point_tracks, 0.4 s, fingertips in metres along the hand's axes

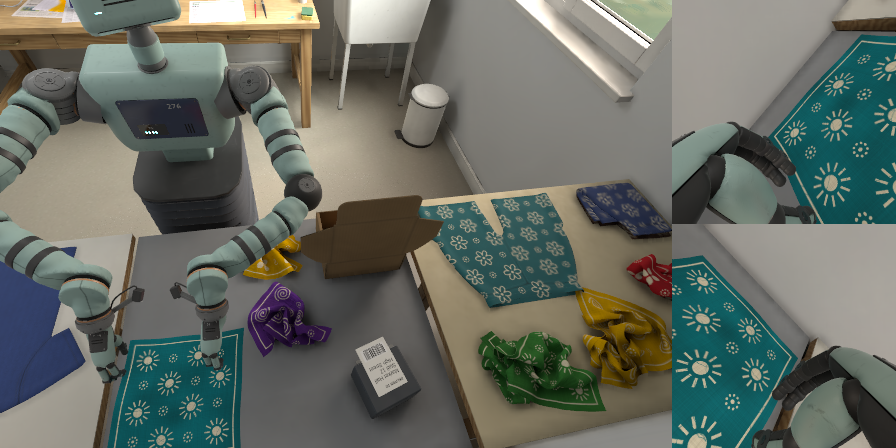R -470 303 777, -6 58 81, 13 81 -57, 30, tips 13 18 104, 18 60 106, 3 61 105. L -271 289 803, -6 58 81, -14 -81 57, 30, tips 13 -18 104, 18 -61 105, 4 -60 105. Base. Camera 1704, 6 -59 -80
0: (94.1, 344.1, 0.680)
1: (123.3, 349.2, 0.791)
2: (118.4, 372.8, 0.762)
3 thumb: (0.013, 0.018, 0.104)
4 index: (0.018, 0.060, 0.106)
5 middle: (0.003, 0.061, 0.105)
10: (202.9, 332.6, 0.706)
11: (216.4, 339.3, 0.817)
12: (215.1, 361.6, 0.789)
13 thumb: (0.013, -0.018, 0.104)
14 index: (0.018, -0.061, 0.105)
15 middle: (0.004, -0.060, 0.105)
base: (0.000, 0.000, 0.000)

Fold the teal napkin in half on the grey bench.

0: (97.4, 373.1, 0.681)
1: (126.1, 374.7, 0.792)
2: (121.3, 399.0, 0.764)
10: (205.6, 361.0, 0.706)
11: (218.6, 364.2, 0.817)
12: (217.2, 387.5, 0.788)
14 index: (0.018, -0.060, 0.105)
15 middle: (0.004, -0.061, 0.105)
